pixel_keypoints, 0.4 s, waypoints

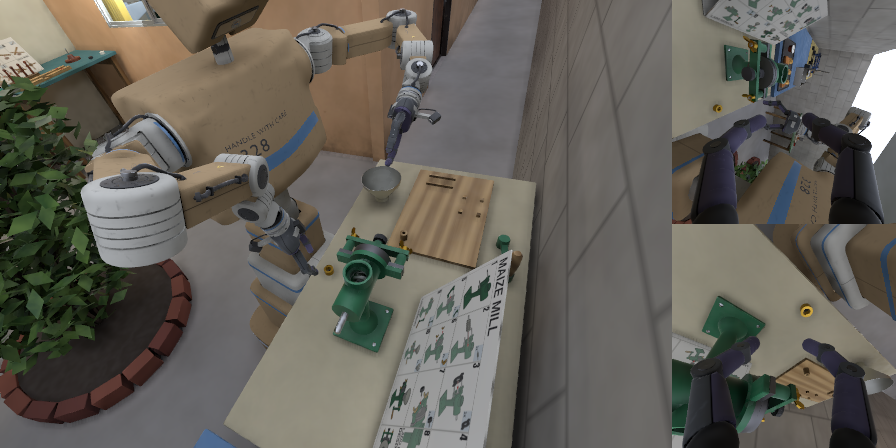R -61 84 767, 40 55 74, -22 -72 65, 50, tips 0 -37 146, 0 30 147. L 125 -163 739, -34 90 -27, -11 -33 -94, 41, tips 0 29 146, 0 -29 146. Base. Camera 754, -14 -68 -72

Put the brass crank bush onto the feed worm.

R461519610490554617482539588t500512499i500490498 L566327493554378495551399496i500500500 B500500500
